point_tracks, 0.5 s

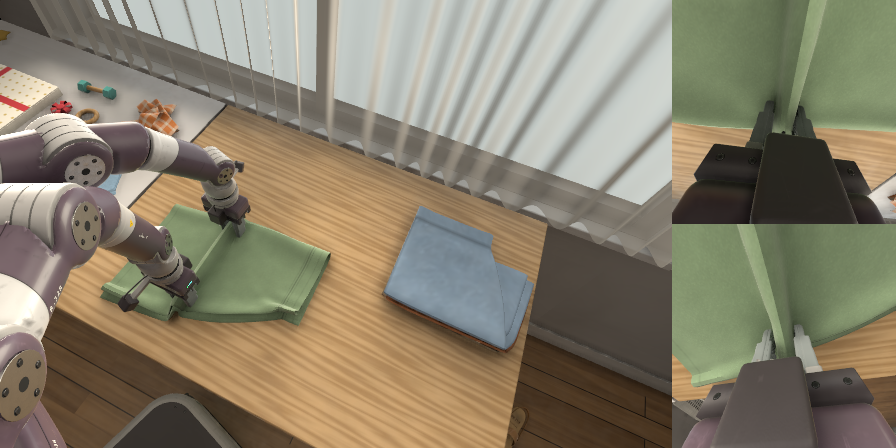R -336 159 870, -5 55 83, 91 38 -20, 29. L -254 9 974, -4 55 83, -91 -37 20, 29. Base. Camera 847, 5 -55 -83
0: (166.1, 270.5, 0.770)
1: (173.8, 290.3, 0.875)
2: (192.3, 299.5, 0.866)
10: (223.2, 197.1, 0.874)
11: (224.0, 222.9, 0.979)
12: (241.0, 230.3, 0.969)
base: (0.000, 0.000, 0.000)

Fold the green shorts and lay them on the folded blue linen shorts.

0: (166.5, 271.7, 0.773)
1: (175.3, 292.0, 0.877)
2: (191.4, 300.1, 0.868)
10: (223.3, 198.8, 0.878)
11: (225.4, 225.0, 0.982)
12: (239.0, 231.0, 0.974)
